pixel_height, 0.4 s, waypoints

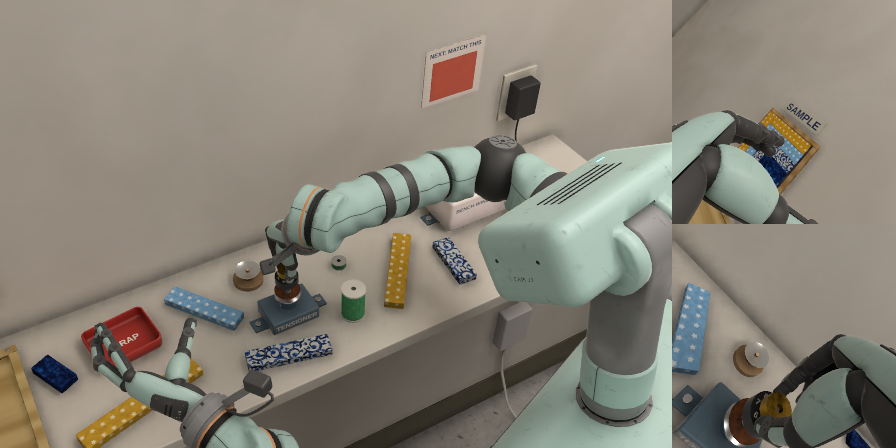R -75 874 842, 0 100 0, -47 0 89, 10, tips 13 23 104, 13 55 105, 5 37 61. L -213 715 595, -25 -10 96, 95 18 27, 81, tips 13 10 103, 18 -89 104, 3 -89 105. Camera 974, 0 68 73, 100 0 0

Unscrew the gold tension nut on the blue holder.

R284269100501474501490t501516495i502483495m500500496 L145329259500500500500
